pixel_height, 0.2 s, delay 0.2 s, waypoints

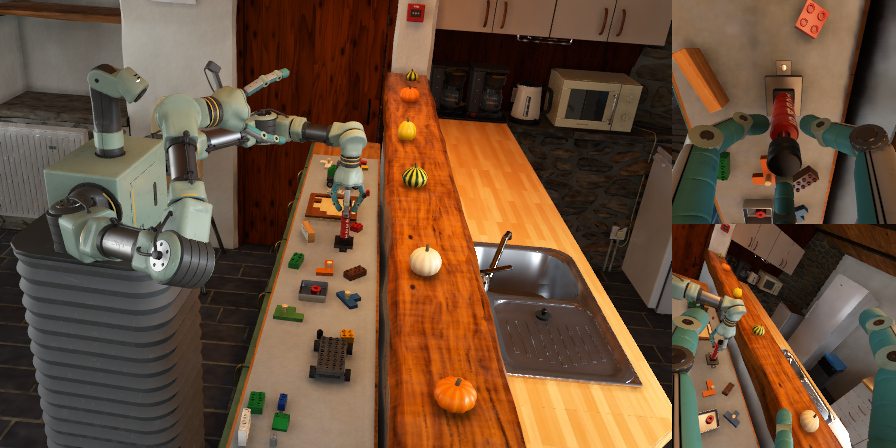R -123 383 1350, 64 7 77, 77 -4 -64, 142, tips 0 -82 147, 71 41 147, -71 41 147. L 86 838 1822, 0 100 0, 90 0 44, 34, tips 0 25 146, 22 -12 146, -21 -12 146. Base. Camera 960, 3 44 90, 100 -6 0

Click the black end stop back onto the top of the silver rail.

R267103578500500500500 L345222076500499500505t500502500i502499500m497498500 B500499500
